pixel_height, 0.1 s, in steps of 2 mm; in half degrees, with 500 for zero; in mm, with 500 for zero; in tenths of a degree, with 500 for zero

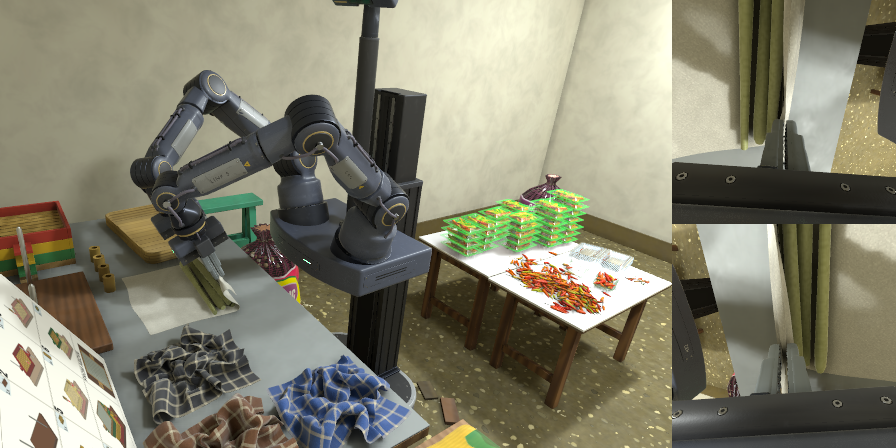R -308 536 1057, 34 91 22, -75 41 -52, 6. L -231 536 941, 33 91 23, 76 -40 51, 2. Base. Camera 1390, 3 39 92, 100 -7 0

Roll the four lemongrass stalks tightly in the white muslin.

R191250423506500492499 L211276423505500492501 B500500500
